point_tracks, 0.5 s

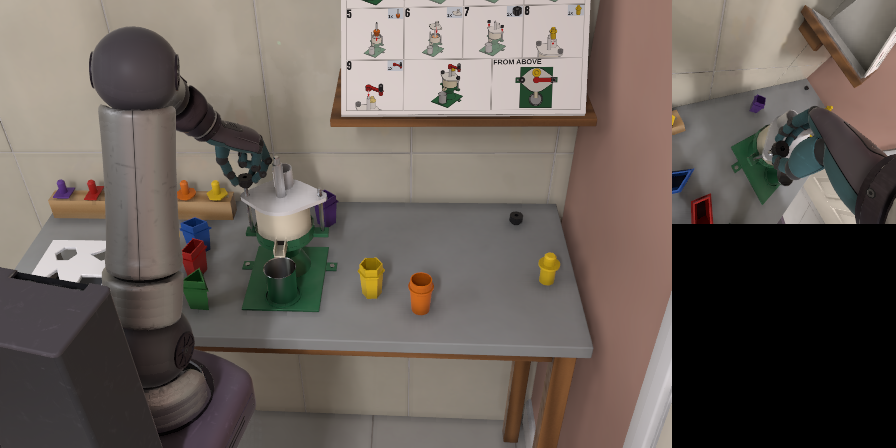R -170 -89 1336, 5 79 61, 91 -29 31, 20, tips 15 28 124, 24 62 126, 6 64 125, -10 42 56, -22 42 51. Base. Camera 952, -5 -79 -61
0: (234.9, 118.7, 1.263)
1: (233.6, 178.3, 1.330)
2: (253.7, 172.5, 1.342)
3: (0.015, 0.028, 0.124)
4: (0.024, 0.062, 0.126)
5: (0.006, 0.064, 0.125)
6: (-0.010, 0.042, 0.056)
7: (-0.022, 0.042, 0.051)
base: (0.000, 0.000, 0.000)

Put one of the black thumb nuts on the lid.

0: (236.1, 126.1, 1.272)
1: (238.6, 183.9, 1.341)
2: (251.0, 180.2, 1.348)
3: (0.016, 0.043, 0.120)
4: (0.022, 0.054, 0.124)
5: (0.005, 0.057, 0.123)
6: (-0.011, 0.043, 0.055)
